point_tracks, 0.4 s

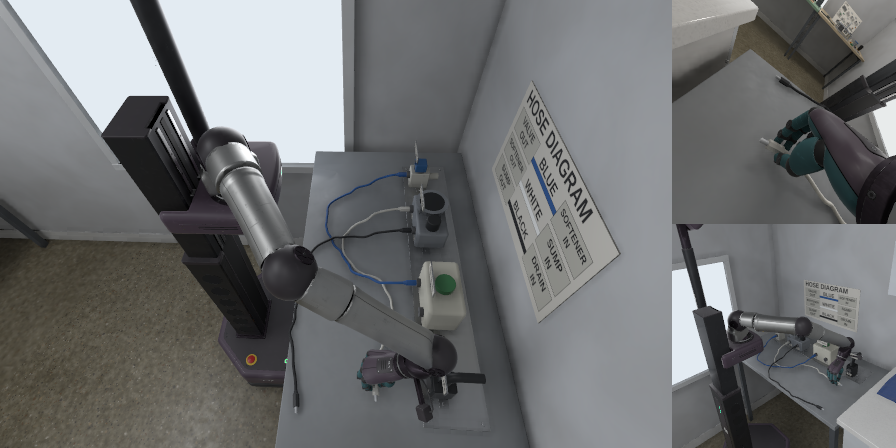R 99 400 863, 3 61 79, -100 -4 7, 9, tips 14 34 125, 25 59 126, 5 58 125, -13 53 123, -28 53 109. Base. Camera 975, -4 -60 -80
0: (377.7, 369.6, 0.768)
1: (380.2, 383.3, 0.862)
2: (368.6, 382.4, 0.864)
3: (0.014, 0.034, 0.125)
4: (0.025, 0.059, 0.126)
5: (0.005, 0.058, 0.125)
6: (-0.013, 0.053, 0.123)
7: (-0.028, 0.053, 0.109)
base: (0.000, 0.000, 0.000)

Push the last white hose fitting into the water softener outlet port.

0: (376.7, 348.6, 0.787)
1: (377.6, 362.7, 0.883)
2: (370.3, 365.2, 0.880)
3: (0.020, 0.072, 0.105)
4: (0.019, 0.037, 0.117)
5: (0.005, 0.048, 0.121)
6: (-0.012, 0.046, 0.120)
7: (-0.027, 0.054, 0.109)
